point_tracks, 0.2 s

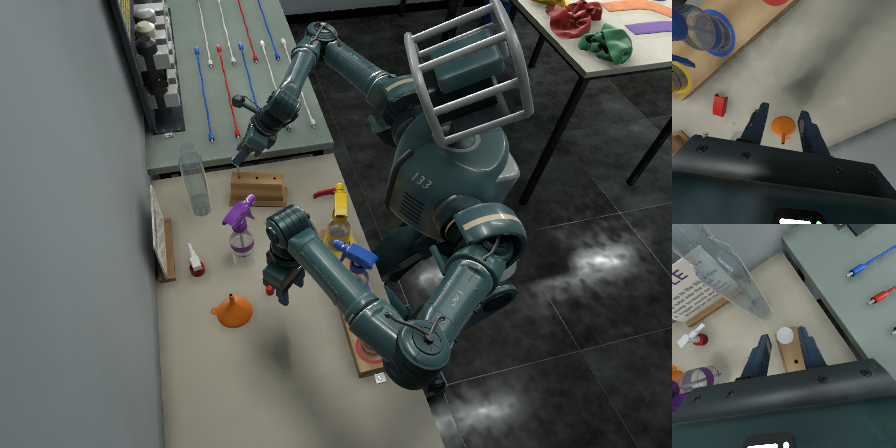R -251 -182 1321, -61 46 65, 9 -77 63, 38. L -92 136 1041, -4 63 77, -53 64 -55, 42. Base. Camera 1087, 4 -63 -78
0: (262.3, 126.1, 1.243)
1: (236.0, 160.7, 1.303)
2: (240.8, 145.4, 1.339)
10: (288.5, 255.3, 0.949)
11: (281.2, 300.4, 1.024)
12: (298.8, 278.9, 1.058)
base: (0.000, 0.000, 0.000)

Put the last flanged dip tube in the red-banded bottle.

0: (260.6, 130.8, 1.256)
1: (234.7, 164.8, 1.316)
2: (239.4, 149.6, 1.352)
10: (288.4, 255.3, 0.948)
11: (281.1, 300.5, 1.024)
12: (298.8, 278.9, 1.058)
